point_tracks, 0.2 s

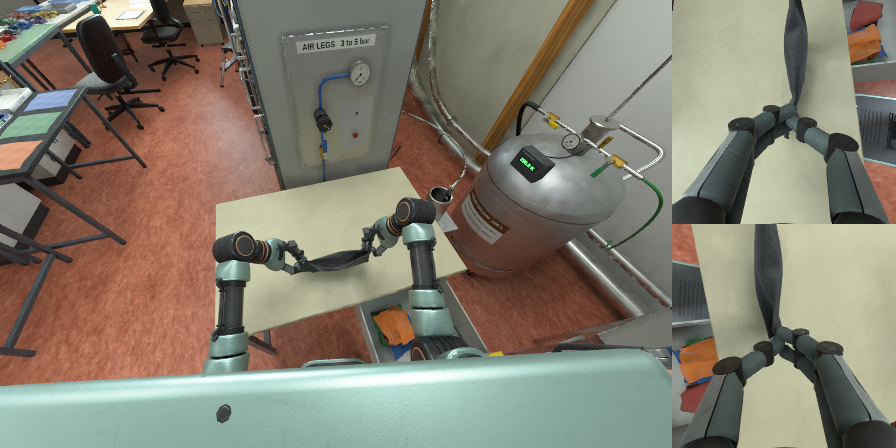R 104 68 749, -37 40 84, -20 -91 35, 0, tips 0 -8 145, 12 0 147, -12 1 147. L -113 107 721, 51 22 83, 20 91 -36, 0, tips 0 11 145, 12 5 145, -12 0 147. Base. Head -3 55. Camera 1591, 0 -57 -82
0: (387.7, 229.9, 0.648)
1: (367.8, 246.8, 0.745)
2: (366.3, 241.0, 0.752)
3: (0.000, -0.008, 0.145)
4: (0.012, 0.000, 0.147)
5: (-0.012, 0.001, 0.147)
10: (270.7, 253.0, 0.621)
11: (299.5, 260.3, 0.717)
12: (298.6, 254.1, 0.724)
13: (0.000, 0.011, 0.145)
14: (0.012, 0.005, 0.145)
15: (-0.012, 0.000, 0.147)
base: (0.000, 0.000, 0.000)
head: (-0.051, 0.960)

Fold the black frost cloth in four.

0: (382.7, 226.4, 0.669)
1: (365.2, 243.7, 0.767)
2: (363.7, 238.1, 0.774)
3: (0.000, 0.003, 0.140)
4: (0.012, -0.009, 0.142)
5: (-0.012, -0.009, 0.142)
10: (272.6, 248.9, 0.640)
11: (298.8, 257.4, 0.738)
12: (297.9, 251.5, 0.746)
13: (0.000, 0.001, 0.141)
14: (0.012, 0.009, 0.143)
15: (-0.012, 0.009, 0.142)
base: (0.000, 0.000, -0.001)
head: (-0.053, 0.961)
